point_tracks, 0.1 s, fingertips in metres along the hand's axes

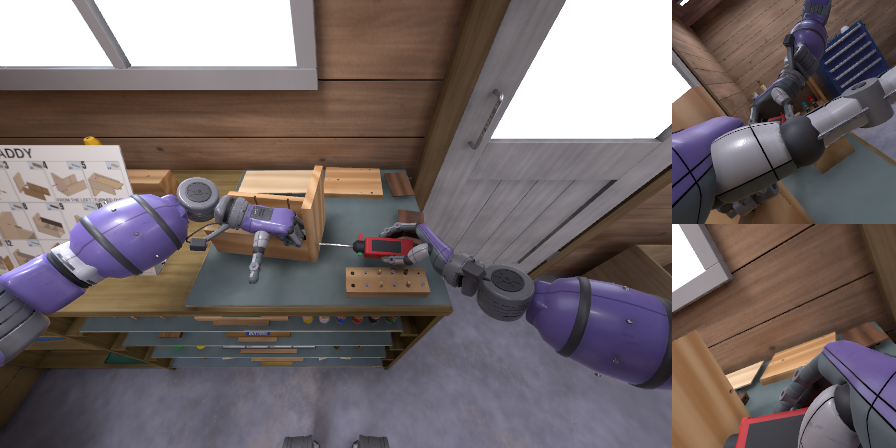R 110 46 501, -87 15 47, 16 -82 55, 35, tips 1 18 123, 21 66 124, 4 71 124, -13 75 122. L -86 57 518, 42 60 68, -91 25 34, 9, tips 123 -19 41, 20 -42 64, 6 -44 59, -9 -47 70. Base. Head 0 49. Camera 500, 0 -66 -75
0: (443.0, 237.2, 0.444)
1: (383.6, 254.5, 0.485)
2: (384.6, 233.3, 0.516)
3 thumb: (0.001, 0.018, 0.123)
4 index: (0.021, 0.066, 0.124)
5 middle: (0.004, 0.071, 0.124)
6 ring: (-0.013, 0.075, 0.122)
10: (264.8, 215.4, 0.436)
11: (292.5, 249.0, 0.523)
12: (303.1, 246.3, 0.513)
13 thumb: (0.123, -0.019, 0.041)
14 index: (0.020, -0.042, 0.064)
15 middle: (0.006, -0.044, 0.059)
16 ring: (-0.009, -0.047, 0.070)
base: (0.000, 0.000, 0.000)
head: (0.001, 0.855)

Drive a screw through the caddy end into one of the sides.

0: (437.3, 237.4, 0.445)
1: (378.6, 252.0, 0.489)
2: (379.3, 236.4, 0.511)
3 thumb: (0.017, 0.058, 0.111)
4 index: (0.020, 0.051, 0.120)
5 middle: (0.004, 0.060, 0.122)
6 ring: (-0.013, 0.069, 0.121)
10: (272.4, 220.2, 0.447)
11: (296.8, 253.7, 0.532)
12: (307.4, 251.5, 0.523)
13 thumb: (0.124, -0.019, 0.041)
15 middle: (0.006, -0.044, 0.061)
16 ring: (-0.010, -0.049, 0.073)
head: (-0.002, 0.852)
